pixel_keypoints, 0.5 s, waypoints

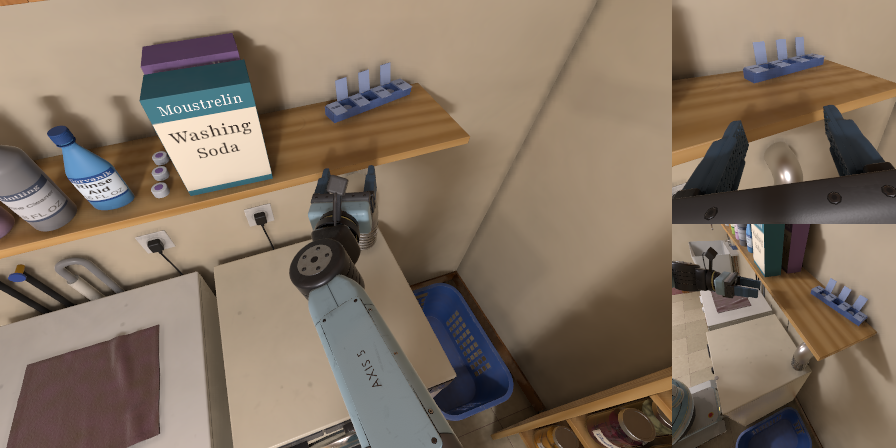R 24 -86 592, 15 -71 68, 97 -3 -24, 72. Camera 949, -2 -62 -78

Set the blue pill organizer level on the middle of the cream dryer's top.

R539397510501356499546344543
